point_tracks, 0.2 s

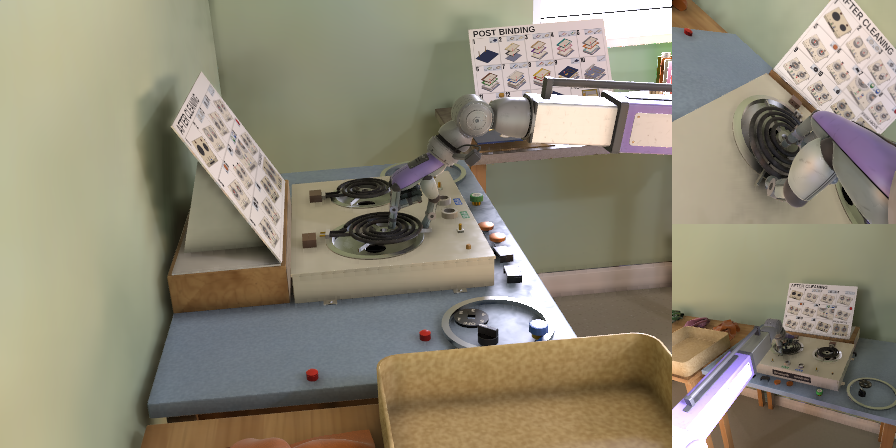R 139 -4 1468, 0 92 39, -100 3 -6, 24, tips 15 17 122, 16 81 123, 7 31 73, -8 28 67, -17 30 58. Base. Camera 662, -8 -92 -39
0: (410.4, 160.6, 1.422)
1: (419.7, 220.7, 1.470)
2: (396.8, 221.4, 1.467)
3: (0.015, 0.017, 0.122)
4: (0.016, 0.081, 0.123)
5: (0.007, 0.031, 0.073)
6: (-0.008, 0.028, 0.067)
7: (-0.017, 0.030, 0.058)
base: (0.000, 0.000, 0.000)

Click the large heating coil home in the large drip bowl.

0: (410.5, 159.3, 1.420)
1: (416.0, 219.6, 1.467)
2: (400.9, 220.1, 1.465)
3: (0.019, 0.051, 0.111)
4: (0.019, 0.045, 0.117)
5: (0.007, 0.031, 0.071)
6: (-0.008, 0.029, 0.064)
7: (-0.017, 0.031, 0.058)
